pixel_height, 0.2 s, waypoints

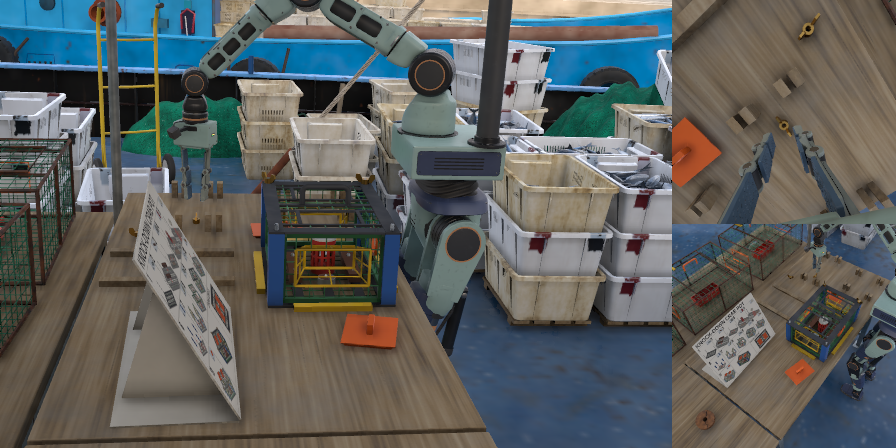R -333 595 2083, 0 100 0, -96 0 27, 32. Base. Camera 681, 1 31 95, 100 -4 0

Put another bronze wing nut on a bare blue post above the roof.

R195192081500500500500 B500500500
